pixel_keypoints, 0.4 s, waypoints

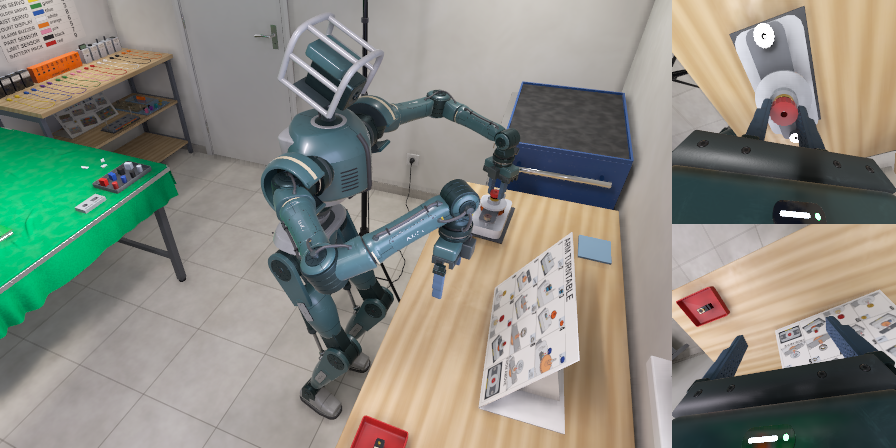R 248 115 1013, 3 79 61, 51 -54 67, 110. L 562 -110 1592, 4 79 62, 54 50 -68, 35. Base. Camera 1037, -3 -79 -61

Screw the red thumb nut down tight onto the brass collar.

R616513500 L664408500657457502659447498 B500500500
